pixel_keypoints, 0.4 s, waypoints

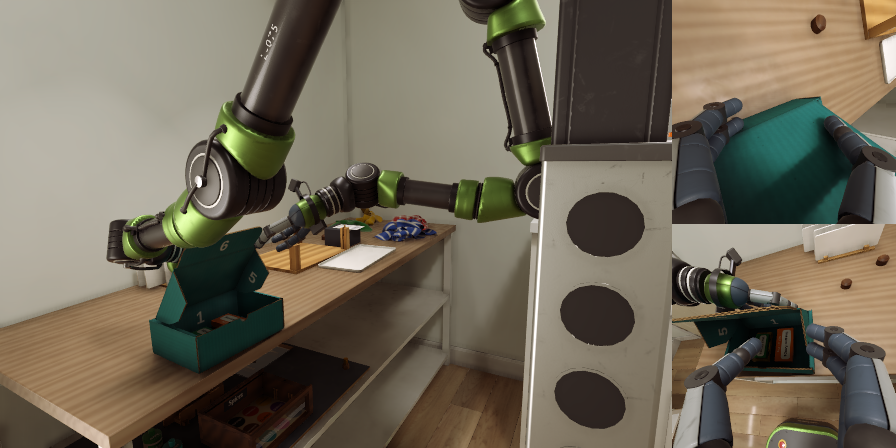R -141 40 901, -75 55 37, 46 2 89, 49, tips 0 -34 146, 12 32 147, -12 33 147. L -291 146 955, 16 67 72, 76 -55 35, 91, tips 0 55 145, 12 -53 147, -12 -53 146. Base. Camera 407, -3 -98 -18

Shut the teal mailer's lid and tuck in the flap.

R462411495420476469442485475t500500500i500500500m500500500 L351545500392574499353613501t500499500i500501500m500500501 B500500500
